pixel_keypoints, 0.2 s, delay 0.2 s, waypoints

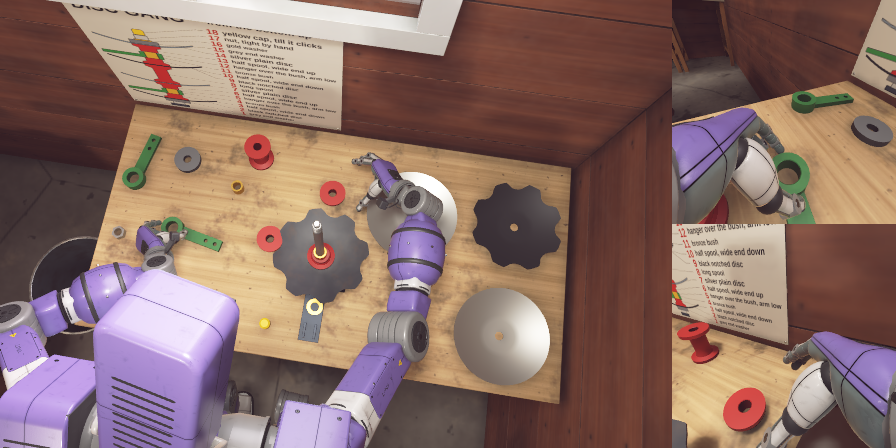R 57 -97 1336, -57 23 79, -3 -96 26, 96, tips 15 -12 123, 24 106 124, 7 106 126, -10 40 66. L -415 11 1366, 28 -27 92, 93 32 -19, 39, tips 15 -10 124, 15 -85 125, 7 -43 74, -10 -40 66. Base. Camera 1349, 0 -26 -97

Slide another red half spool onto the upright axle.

R554417499523473499521407499t500500499i500500500m500500500r500500499 L307526502344510502327500501t500496500i500511500m500499499r500500500 B499500500
